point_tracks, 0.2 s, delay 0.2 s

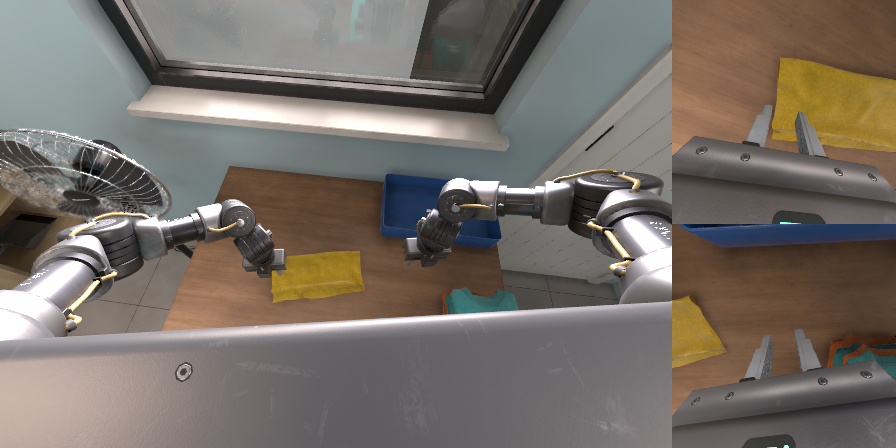R 238 111 800, 0 48 88, 100 -5 3, 31. L -194 146 830, 1 48 88, 100 -5 2, 33. Base. Camera 856, 0 -48 -88
0: (427.7, 243.7, 0.694)
1: (406.9, 261.0, 0.799)
2: (424.0, 260.0, 0.801)
10: (262.3, 256.2, 0.725)
11: (280.5, 270.2, 0.831)
12: (263.0, 271.2, 0.830)
base: (0.000, 0.000, 0.000)

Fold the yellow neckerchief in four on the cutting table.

0: (427.6, 243.6, 0.694)
1: (406.8, 260.9, 0.799)
2: (423.8, 259.9, 0.801)
10: (266.9, 258.5, 0.739)
11: (283.1, 271.8, 0.845)
12: (267.4, 273.3, 0.843)
